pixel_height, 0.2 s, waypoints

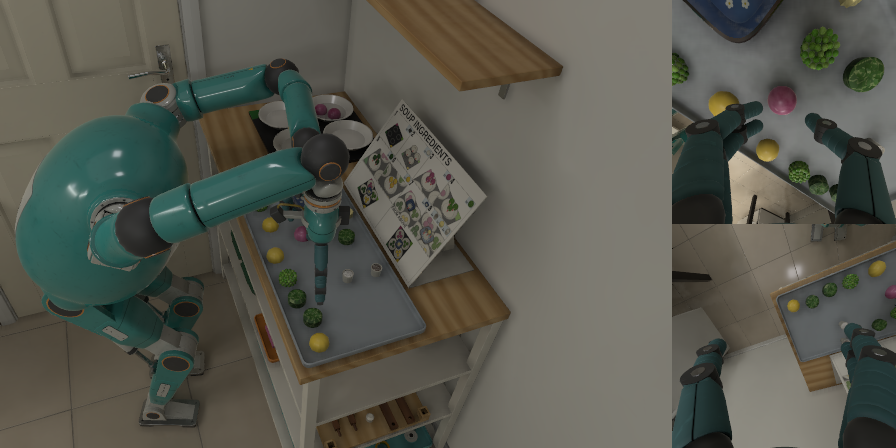R 19 727 654, 0 100 0, -7 0 100, 126, tips 0 -75 146, 12 74 147, -12 74 147. L -15 967 1022, 0 100 0, 90 0 -43, 47, tips 0 32 145, 12 -31 147, -12 -31 147. Base. Camera 1039, 5 69 72, 100 -7 0

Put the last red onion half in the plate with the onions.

R317262312 L303218068500500500502t500502500i500498500m500498500 B500500500
